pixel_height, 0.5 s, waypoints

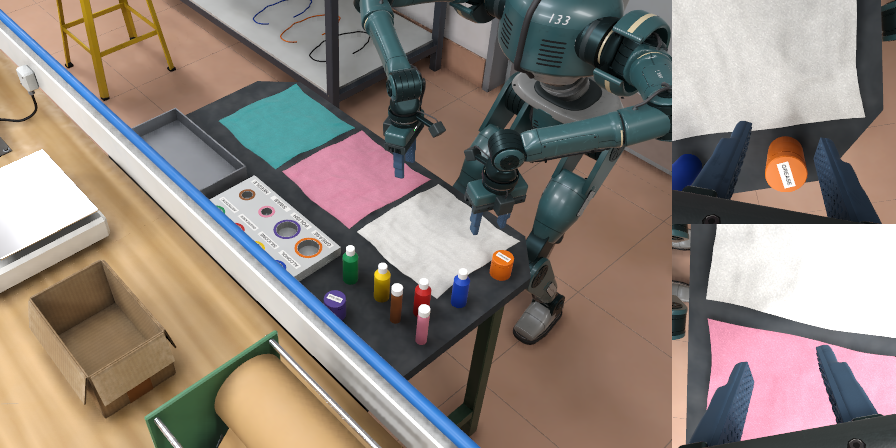R 140 1115 1305, 5 100 -3, -45 0 -89, 51. L 298 1112 1111, -3 100 7, 95 0 31, 51. Base. Camera 1212, -1 71 71, 100 1 0

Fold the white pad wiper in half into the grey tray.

R402197044500545497500 L473250042503456500500 B500500500
